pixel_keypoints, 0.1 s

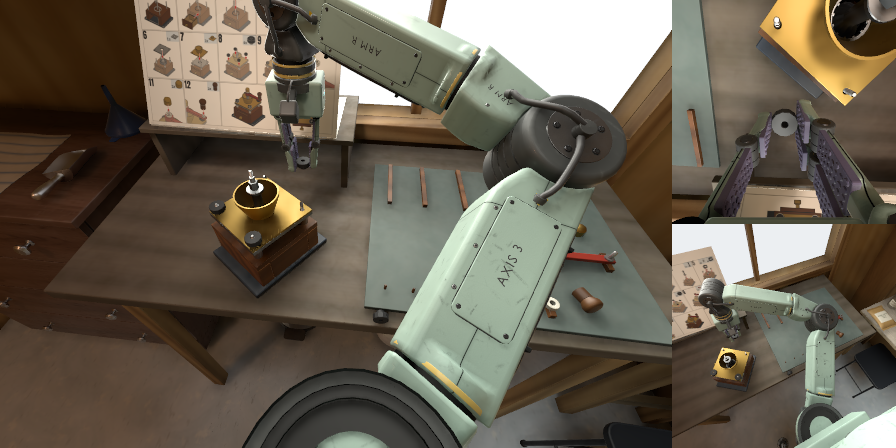R -62 -125 553, 0 67 74, -100 -5 4, 24. Base. Camera 488, 0 -66 -75

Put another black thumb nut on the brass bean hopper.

R431292482448390489437392480
